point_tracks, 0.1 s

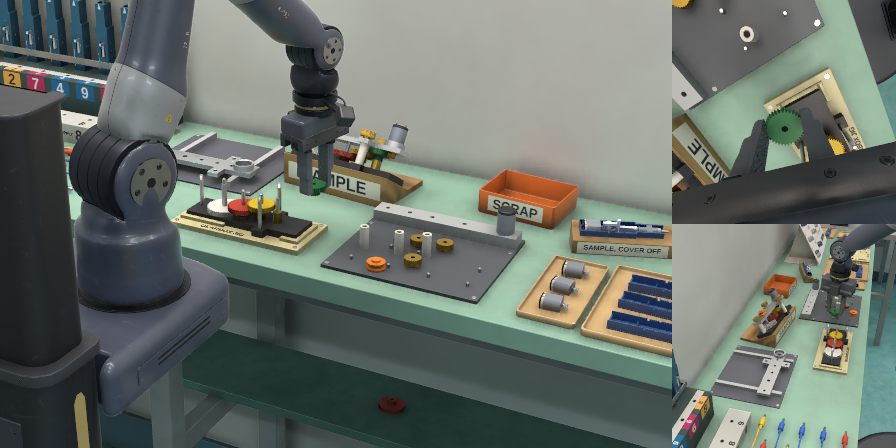R -32 -66 1775, 0 90 43, -64 32 -69, 35. Base. Camera 782, 1 -91 -42
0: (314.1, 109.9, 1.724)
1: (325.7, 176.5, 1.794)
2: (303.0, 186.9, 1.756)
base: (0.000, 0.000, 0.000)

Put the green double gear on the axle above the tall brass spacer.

0: (294.2, 106.0, 1.722)
1: (297.5, 176.0, 1.781)
2: (291.0, 180.2, 1.765)
